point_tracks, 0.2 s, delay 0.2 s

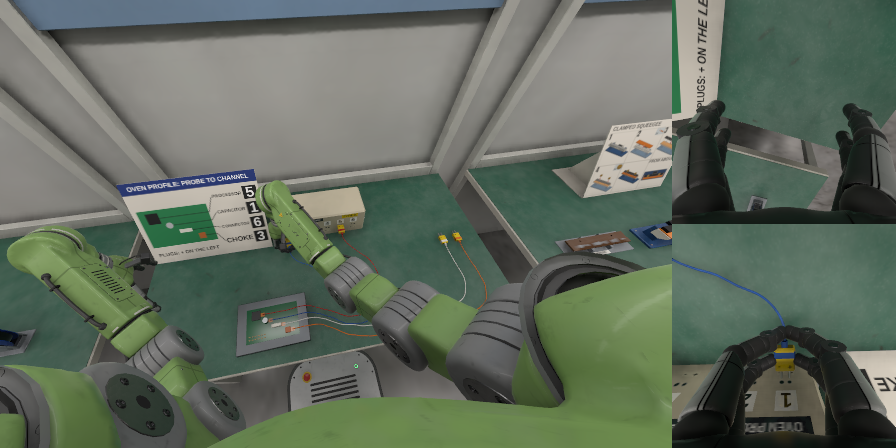R -169 77 809, 0 59 80, -98 14 -11, 0, tips 19 -2 146, 18 6 148, -18 18 146, -18 -16 146. L -539 181 641, 2 52 85, 44 76 -48, 126, tips 18 74 147, 18 -74 147, -18 -74 147, -18 74 147. Base. Head -11 55. Camera 766, 0 -57 -82
0: (282.0, 224.9, 0.713)
1: (291.1, 244.0, 0.810)
2: (285.5, 244.8, 0.808)
3: (0.019, -0.002, 0.146)
4: (0.018, 0.006, 0.148)
5: (-0.018, 0.018, 0.146)
6: (-0.018, -0.016, 0.146)
10: (110.1, 272.0, 0.539)
11: (148.1, 310.1, 0.607)
12: (145.8, 264.5, 0.676)
13: (0.018, 0.074, 0.147)
14: (0.018, -0.074, 0.147)
15: (-0.018, -0.074, 0.147)
16: (-0.018, 0.074, 0.147)
base: (0.000, 0.000, 0.000)
head: (-0.185, 0.959)

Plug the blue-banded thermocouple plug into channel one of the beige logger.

0: (281.9, 222.2, 0.718)
1: (290.9, 241.3, 0.816)
2: (285.4, 242.1, 0.814)
3: (0.018, 0.027, 0.125)
4: (0.018, -0.037, 0.113)
5: (-0.018, -0.024, 0.120)
6: (-0.018, 0.024, 0.120)
10: (110.1, 272.0, 0.539)
11: (148.1, 310.2, 0.607)
12: (145.7, 264.5, 0.676)
